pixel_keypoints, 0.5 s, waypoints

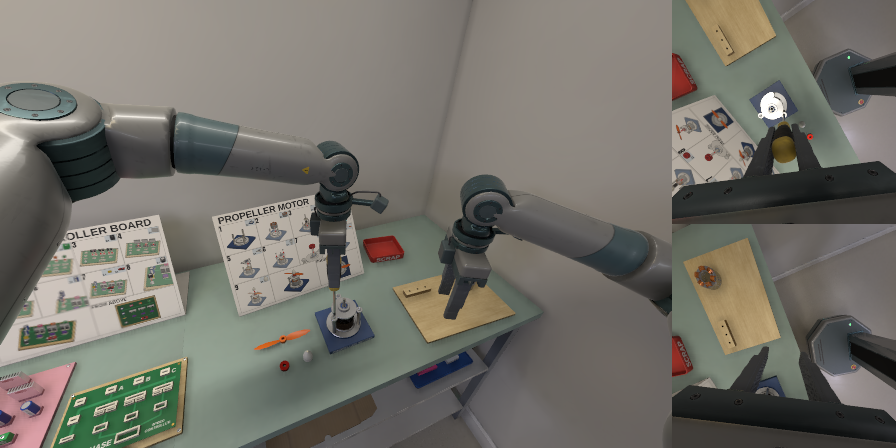R 250 173 589, 0 82 57, -15 56 -81, 56. L -3 116 589, 0 83 56, -4 56 -82, 29. Base. Camera 667, 0 -82 -57

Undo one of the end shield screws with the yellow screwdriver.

R624554500 L497512495489579527505575469 B500500500
